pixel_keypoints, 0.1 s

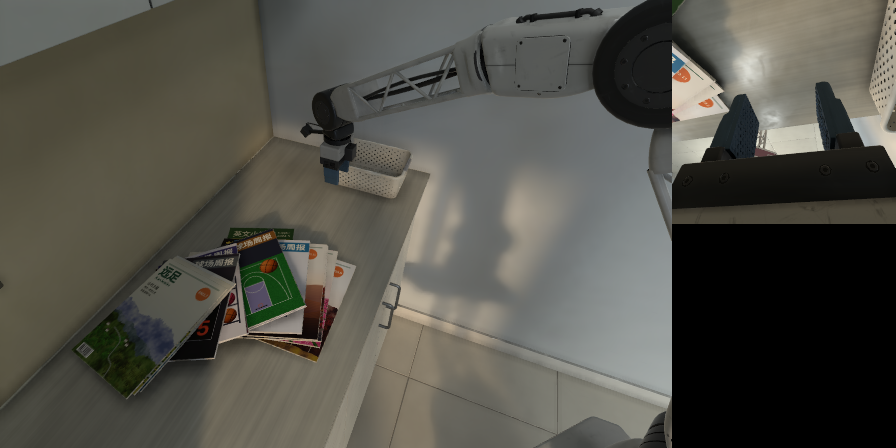R 2 -138 1034, -1 74 68, 42 -61 67, 55. Camera 781, 1 -72 -69

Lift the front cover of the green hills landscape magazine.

R487375475480448467494426477
